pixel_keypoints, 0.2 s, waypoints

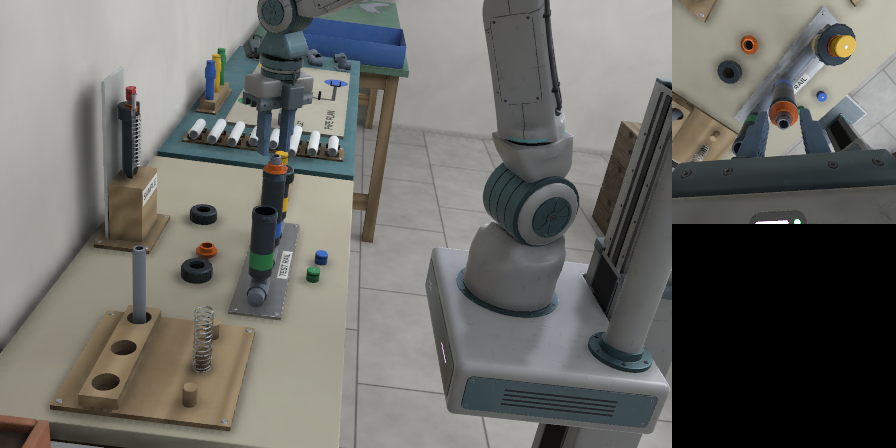R -105 -132 1197, -12 89 44, 72 -22 66, 35. Camera 1469, 12 -89 -44

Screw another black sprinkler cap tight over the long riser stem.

R432270517408380505444366528
